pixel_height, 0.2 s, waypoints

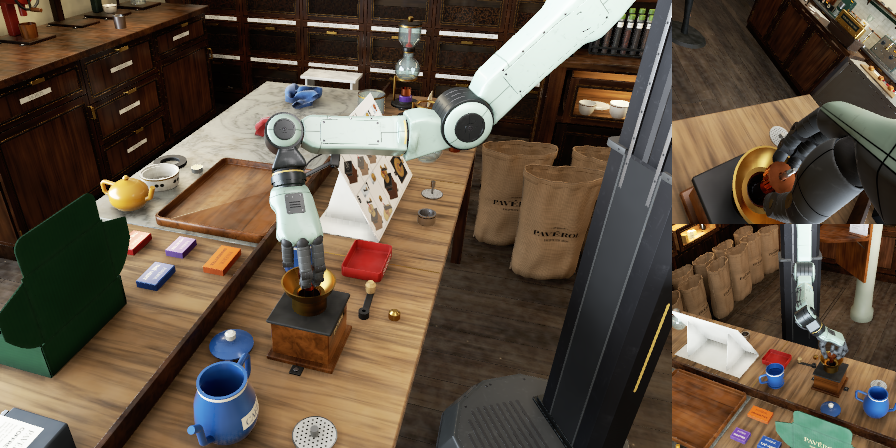R -55 630 871, 0 100 0, 20 0 -98, 35, tips 19 28 149, 31 82 150, 9 82 150, -13 52 67. Base. Camera 817, 0 52 86, 100 0 0

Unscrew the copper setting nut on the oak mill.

R307270186500535500502t500498500i500502500m500503500r500500500 B500500500
